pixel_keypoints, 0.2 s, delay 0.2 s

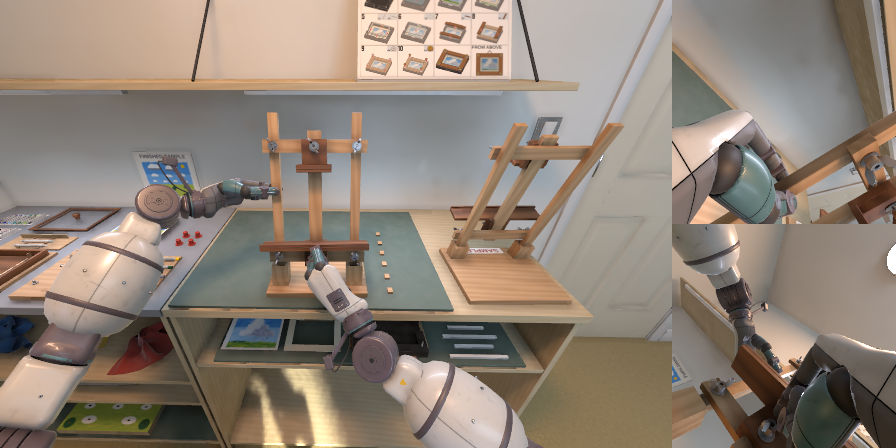R -48 82 655, -25 -47 85, -46 -71 -53, 0, tips 30 54 100, 26 61 154, 9 55 93. L -159 -85 685, 100 0 0, 0 26 -97, 1, tips 22 -44 153, 24 -74 155, 9 -56 78. Base. Head 0 30. Camera 1393, 0 -87 -50

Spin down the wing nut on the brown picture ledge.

R501607506t501501500i500500500m500500500 L390449500436450505438448494t502477492i504523492m500500500 B500500500
